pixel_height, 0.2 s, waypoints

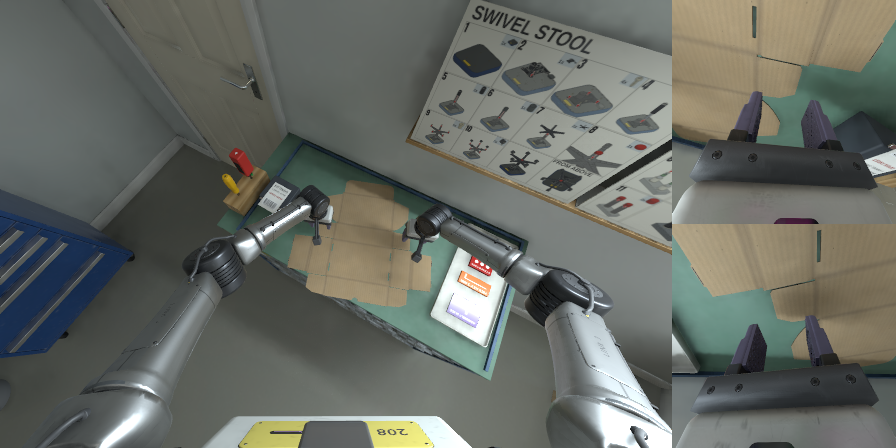R 276 826 268, -7 100 1, -98 -7 17, 50. L -55 826 326, 7 100 -1, -98 7 17, 50. Base. Head 0 69. Camera 907, 0 93 36, 100 0 0

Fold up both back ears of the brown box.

R411238063 L320223063 B500500500
